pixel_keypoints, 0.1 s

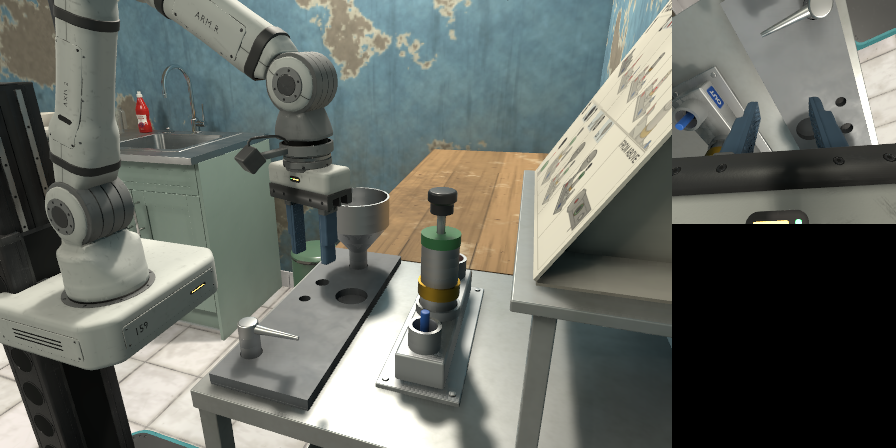R -32 35 631, 4 93 35, -74 -21 64, 48. Camera 417, -4 -94 -35

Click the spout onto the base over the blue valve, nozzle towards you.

R444437494460576482444547506
